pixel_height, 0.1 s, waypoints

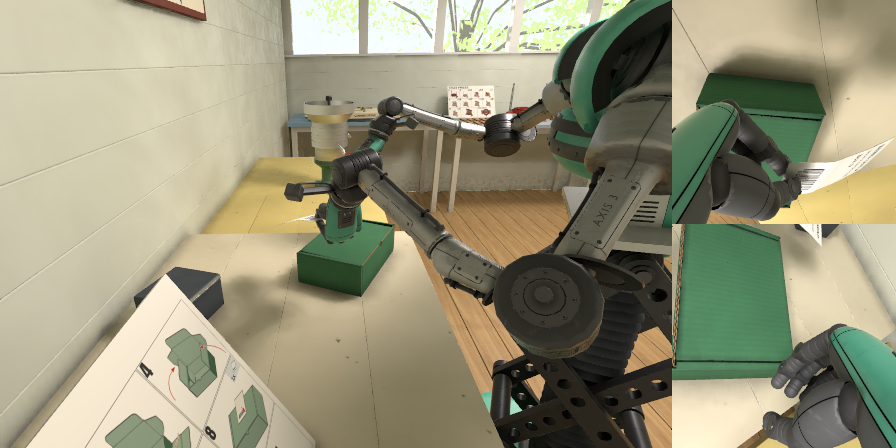R 87 321 979, 13 99 7, -83 15 -54, 21, tips 15 29 124, 21 65 126, 4 64 125, -12 65 122, -28 67 109. L -38 306 736, -36 24 90, -16 -97 19, 0, tips 15 -39 124, 17 -49 125, 6 -45 63, -10 -43 56, -22 -42 51. Base. Camera 470, -1 40 92, 100 1 0

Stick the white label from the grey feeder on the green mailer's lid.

R369189149t500500500i500500499m500500500r500501500l500500500 L332215164501497503500t502490497i501507498m500501500r500500500l501501501 B500500501
